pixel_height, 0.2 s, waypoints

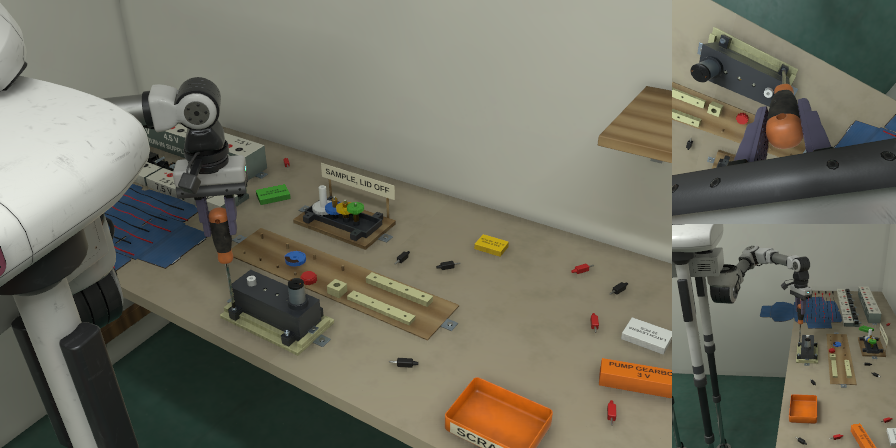R -236 691 1068, 1 100 -1, -100 1 -4, 31. Camera 892, -3 55 84, 100 6 0

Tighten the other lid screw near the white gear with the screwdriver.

R220228197500563500491
